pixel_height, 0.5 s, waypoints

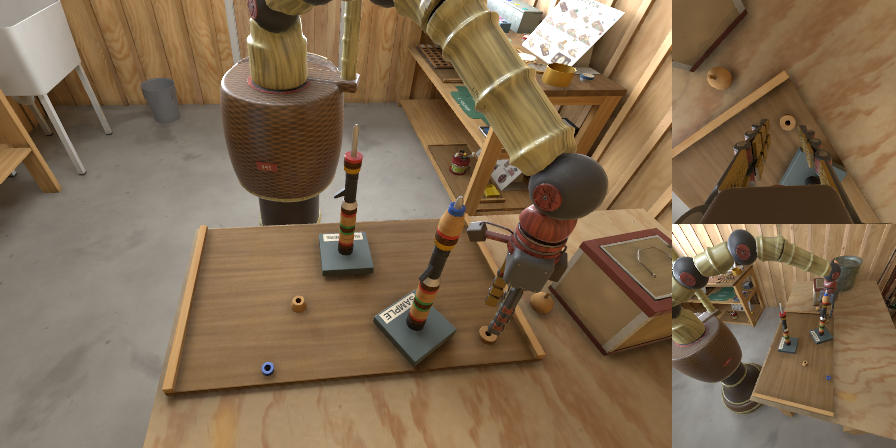R 310 537 348, 5 100 -1, -42 1 -91, 45. Camera 622, 3 69 72, 100 -4 0

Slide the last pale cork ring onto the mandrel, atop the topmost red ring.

R501319075499500499500
